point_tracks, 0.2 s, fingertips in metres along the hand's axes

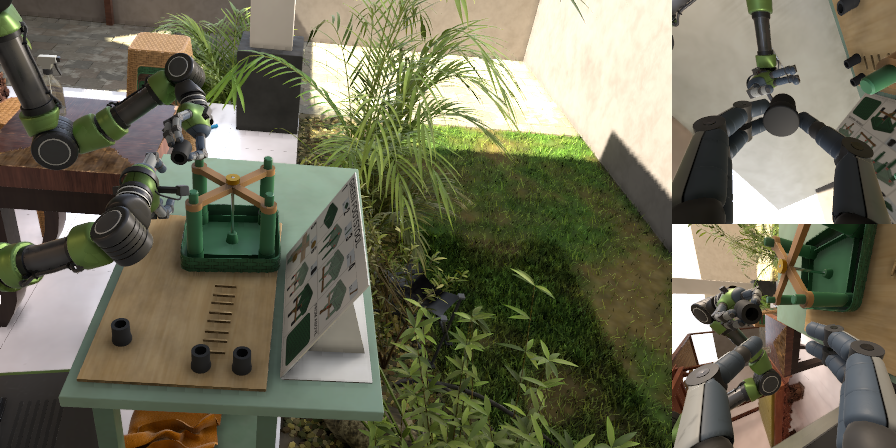R -339 -75 1230, 4 -11 99, 5 99 11, 48, tips 0 -33 145, 12 32 147, -12 32 147. L -323 -161 1337, -3 64 -77, 50 68 54, 28, tips 0 22 144, 12 -23 146, -12 -24 146. Base. Camera 950, 10 -82 -56
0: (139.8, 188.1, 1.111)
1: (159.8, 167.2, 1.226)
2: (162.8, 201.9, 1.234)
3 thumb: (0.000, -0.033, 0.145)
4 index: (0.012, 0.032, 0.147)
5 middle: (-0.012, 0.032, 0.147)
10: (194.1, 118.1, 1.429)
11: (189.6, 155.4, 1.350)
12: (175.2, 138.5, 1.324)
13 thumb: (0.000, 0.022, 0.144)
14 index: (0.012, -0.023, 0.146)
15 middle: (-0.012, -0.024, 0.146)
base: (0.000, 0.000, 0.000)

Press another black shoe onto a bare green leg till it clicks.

0: (150.3, 211.3, 1.106)
1: (175.8, 206.5, 1.229)
2: (170.3, 240.9, 1.217)
3 thumb: (0.000, -0.032, 0.146)
5 middle: (-0.012, 0.033, 0.147)
10: (217.0, 103.3, 1.442)
11: (213.9, 149.7, 1.395)
12: (202.7, 141.9, 1.372)
13 thumb: (0.000, -0.006, 0.131)
14 index: (0.012, 0.002, 0.136)
15 middle: (-0.012, 0.002, 0.136)
